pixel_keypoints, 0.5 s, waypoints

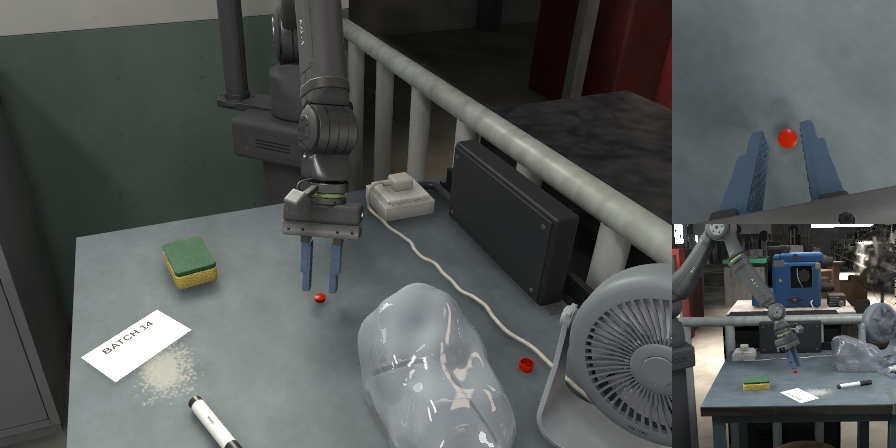R -24 87 921, -5 98 17, -99 -8 14, 29. Camera 579, -1 -86 -51

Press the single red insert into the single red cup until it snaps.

R487481506
